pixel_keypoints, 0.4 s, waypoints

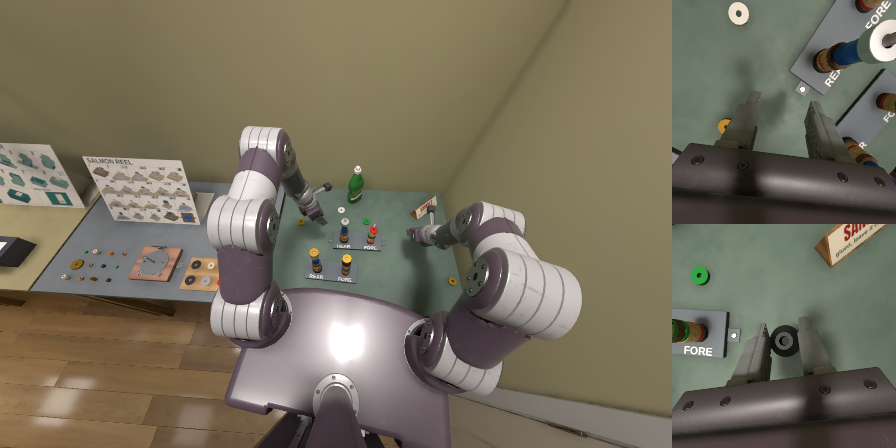R 317 30 912, -8 -4 100, 99 -15 7, 32. L -59 -30 913, 31 39 87, 36 80 -49, 50. Base. Camera 915, 0 -52 -86

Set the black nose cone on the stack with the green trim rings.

R559500420539504426548498431 L460464617469495610460481598 B500500500
